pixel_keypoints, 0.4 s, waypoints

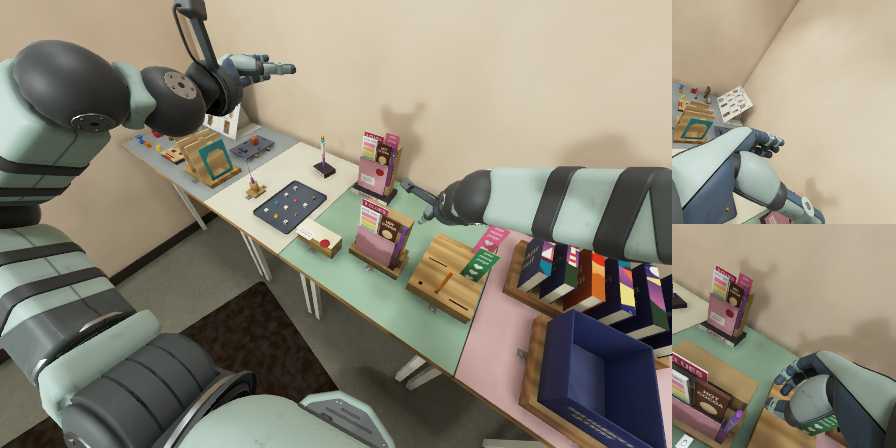R 209 -14 556, -25 45 86, 68 -54 49, 15, tips 13 28 104, 18 58 105, 3 53 103, -9 34 55. L -100 -265 393, 81 -39 43, 58 54 -61, 81, tips 13 10 103, 18 -89 104, 3 -89 105, -11 -90 102. Base. Camera 673, 0 -66 -75

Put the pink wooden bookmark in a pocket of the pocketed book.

R689456584635496562640482570t500495500i502499501m502503502r500500500 L364274504454268504429257503 B500500500
